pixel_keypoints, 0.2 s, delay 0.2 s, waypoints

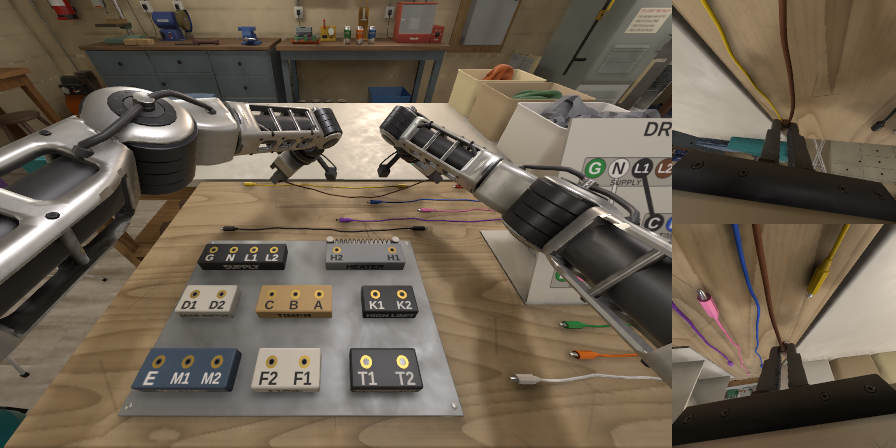R 262 -125 592, 65 34 68, -35 -66 66, 10. L -155 -123 591, -63 31 72, -43 63 -65, 11. Base. Head 0 45. Camera 1186, 0 -71 -71

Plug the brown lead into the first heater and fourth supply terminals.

R594310341601388380596382372 L449313344436389382441384373 B500500500
